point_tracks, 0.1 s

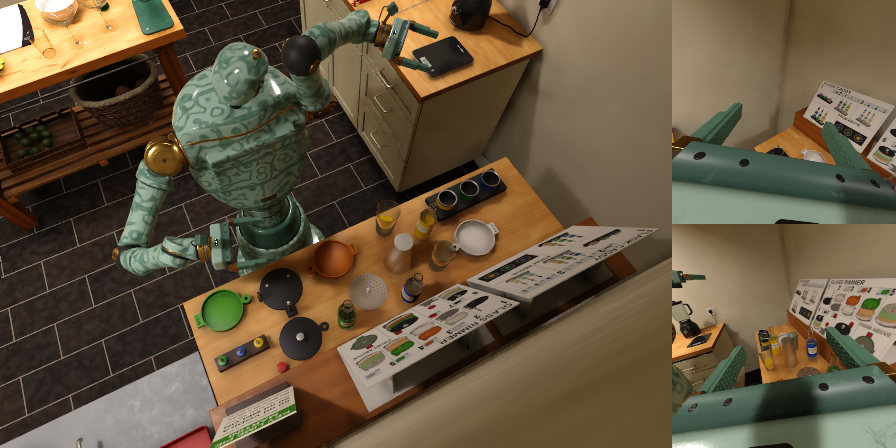R -195 43 1121, 98 -14 14, 19 86 -47, 110. L 261 -487 1225, 95 32 0, -31 90 -31, 110. Base. Camera 1444, 0 -44 -90
0: (211.5, 246.2, 1.104)
1: (256.6, 217.9, 1.151)
2: (261.9, 262.5, 1.090)
10: (387.4, 36.0, 1.225)
11: (422.1, 68.0, 1.204)
12: (433.3, 32.1, 1.245)
base: (0.000, 0.000, 0.000)

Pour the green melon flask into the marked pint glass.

0: (212.2, 246.4, 1.105)
1: (257.1, 217.8, 1.151)
2: (262.4, 262.4, 1.090)
10: (387.3, 36.0, 1.225)
11: (422.0, 68.0, 1.204)
12: (433.3, 32.1, 1.245)
